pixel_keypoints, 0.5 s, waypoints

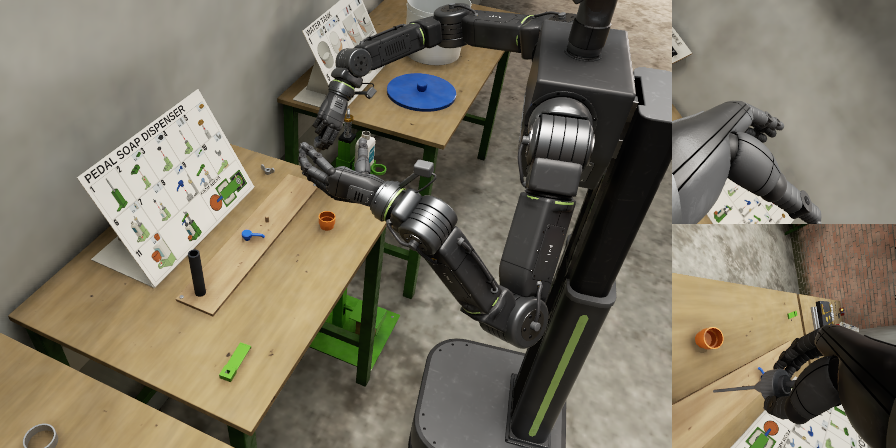R -35 -204 1539, -49 64 59, -1 67 -74, 26, tips 11 20 104, 20 58 105, 6 58 106, -8 36 47, -18 35 43. L -3 -125 1014, -29 -75 59, 95 -14 29, 81, tips 13 10 103, 18 -89 104, 3 -89 105, -11 -90 102, -24 -88 86. Base. Camera 1934, 3 -74 -67

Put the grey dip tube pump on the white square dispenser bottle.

R509319500485370496485380503t502522493i498489497m499489496r500499501l500500501 L520463501 B470350544
